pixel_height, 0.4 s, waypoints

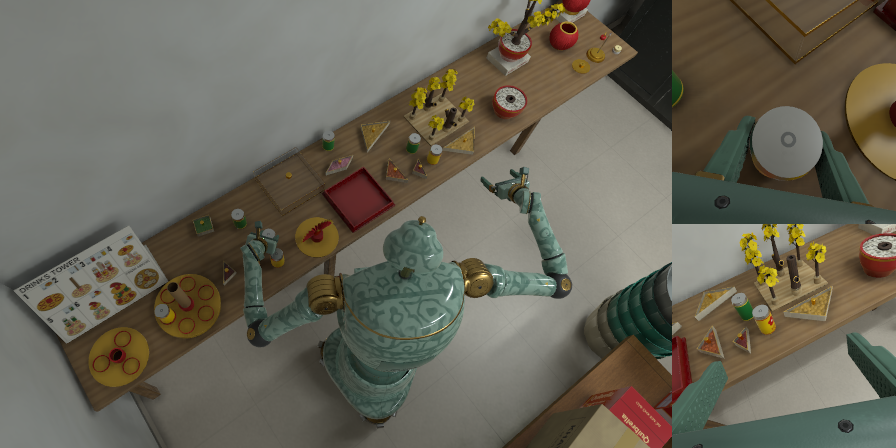R 663 1626 958, -24 54 81, 96 0 29, 110. L -199 1873 810, 20 74 65, 96 0 -29, 53. Base. Camera 1942, 3 91 42, 100 -4 0

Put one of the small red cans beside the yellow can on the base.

R497175315 L267232107500501499492 B500500500
